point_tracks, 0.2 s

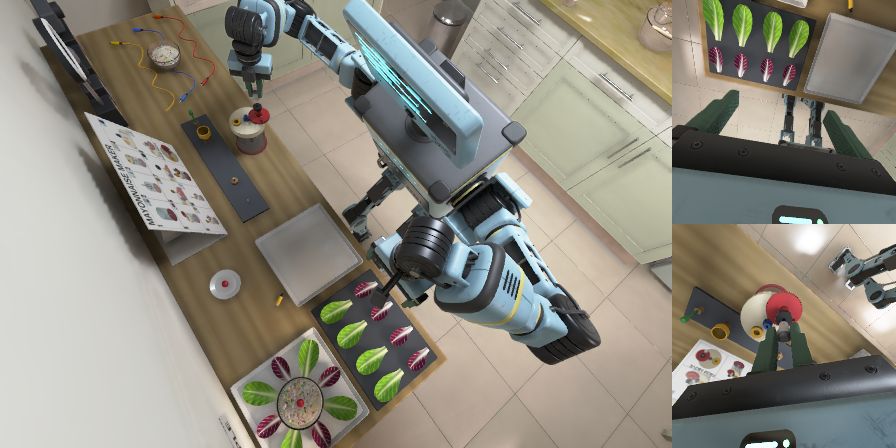R -244 -398 952, -10 39 91, 99 10 7, 17. L 110 114 657, -10 38 92, -58 -77 26, 110. Base. Camera 1819, 10 -38 -92
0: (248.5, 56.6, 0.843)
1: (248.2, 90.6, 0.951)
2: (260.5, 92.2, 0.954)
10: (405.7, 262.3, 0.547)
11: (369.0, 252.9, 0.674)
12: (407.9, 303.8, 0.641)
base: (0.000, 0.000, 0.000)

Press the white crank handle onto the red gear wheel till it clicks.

0: (250.0, 61.2, 0.842)
1: (252.5, 95.4, 0.951)
2: (259.2, 95.3, 0.953)
10: (405.8, 262.5, 0.547)
11: (369.0, 253.0, 0.674)
12: (407.9, 303.9, 0.641)
